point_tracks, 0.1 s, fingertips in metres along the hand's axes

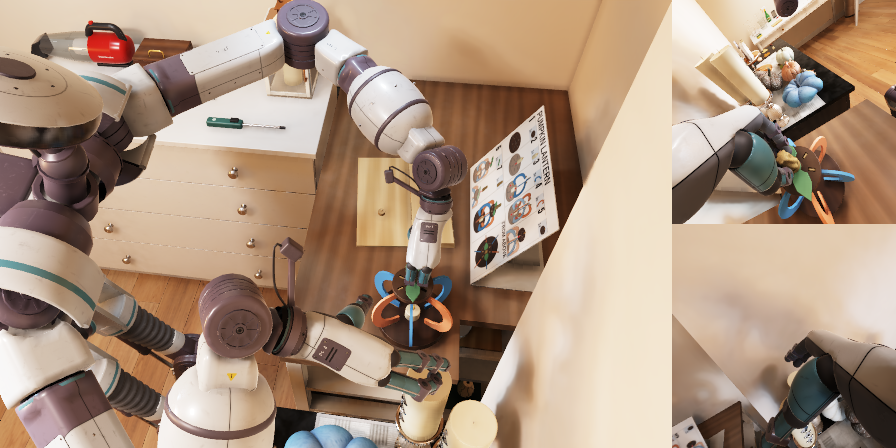R 90 158 797, 56 0 83, 67 58 -46, 119, tips 21 -14 152, 30 130 154, 6 130 155. L 179 100 1228, 5 51 86, 13 -86 50, 10, tips 20 -41 152, 34 -81 154, 8 -62 153. Base. Camera 1253, -3 -62 -79
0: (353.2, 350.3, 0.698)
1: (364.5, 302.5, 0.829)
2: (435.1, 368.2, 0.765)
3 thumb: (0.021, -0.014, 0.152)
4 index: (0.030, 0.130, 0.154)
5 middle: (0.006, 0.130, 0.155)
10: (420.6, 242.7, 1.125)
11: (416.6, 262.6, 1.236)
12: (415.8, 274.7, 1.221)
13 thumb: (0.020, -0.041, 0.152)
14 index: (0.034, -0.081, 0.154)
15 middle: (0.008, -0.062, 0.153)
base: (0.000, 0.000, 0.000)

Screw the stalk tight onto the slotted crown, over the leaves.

0: (353.8, 350.9, 0.698)
1: (364.9, 303.0, 0.829)
2: (435.5, 368.8, 0.766)
10: (417.2, 243.0, 1.129)
11: (417.6, 265.9, 1.235)
12: (413.4, 273.1, 1.227)
13 thumb: (0.023, -0.049, 0.150)
14 index: (0.033, -0.073, 0.152)
15 middle: (0.008, -0.063, 0.153)
